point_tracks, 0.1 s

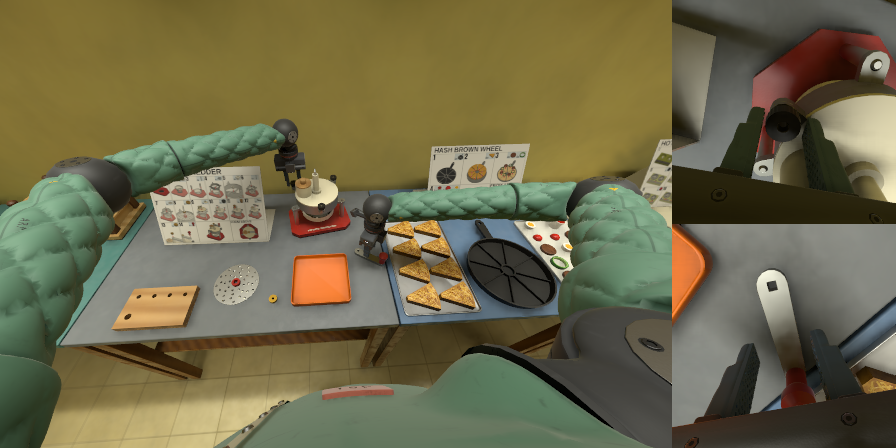R 125 92 831, 0 67 74, 52 -64 57, 45. L -172 -170 913, 0 67 75, 99 -10 9, 34. Base. Head -14 47. Camera 738, 0 -67 -74
0: (372.7, 226.6, 0.742)
1: (364.9, 254.1, 0.813)
2: (372.4, 241.9, 0.850)
10: (288.2, 155.1, 0.824)
11: (299.5, 180.8, 0.915)
12: (286.2, 181.9, 0.911)
base: (0.000, 0.000, 0.000)
head: (-0.243, 0.828)

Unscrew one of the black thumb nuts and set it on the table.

10: (288.2, 154.9, 0.824)
11: (295.0, 181.7, 0.911)
12: (290.5, 180.8, 0.915)
